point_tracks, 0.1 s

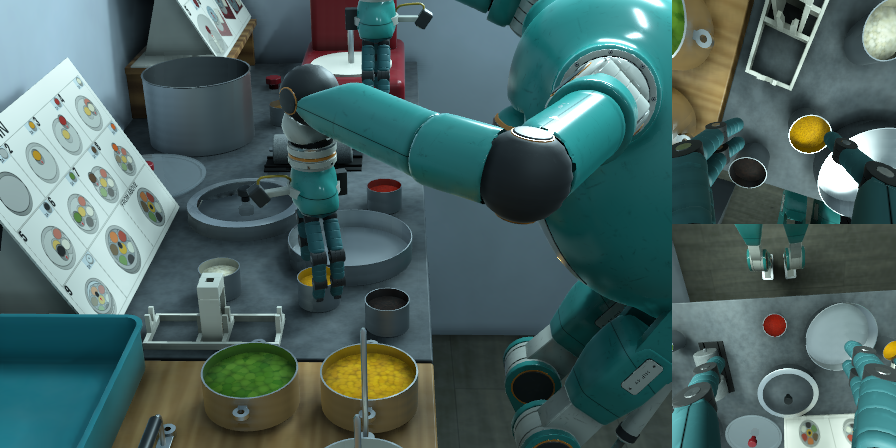R 64 -201 1398, 3 90 44, -7 44 -89, 126, tips 0 -75 146, 12 74 147, -12 74 147. L -25 57 1175, 3 90 44, -27 -41 87, 88, tips 0 53 145, 12 -52 147, -12 -52 147. Base. Camera 1463, -3 -90 -44
0: (375.3, 15.1, 1.345)
1: (377.7, 78.6, 1.463)
2: (374.9, 108.3, 1.332)
3: (0.000, -0.075, 0.146)
4: (0.012, 0.074, 0.147)
5: (-0.012, 0.074, 0.147)
10: (312.5, 182.3, 1.123)
11: (305.9, 249.1, 1.222)
12: (326.8, 287.1, 1.128)
13: (0.000, 0.053, 0.145)
14: (0.012, -0.052, 0.147)
15: (-0.012, -0.052, 0.147)
base: (0.000, 0.000, 0.000)

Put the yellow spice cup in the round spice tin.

10: (312.6, 173.9, 1.138)
11: (301.8, 241.3, 1.236)
12: (332.5, 276.3, 1.145)
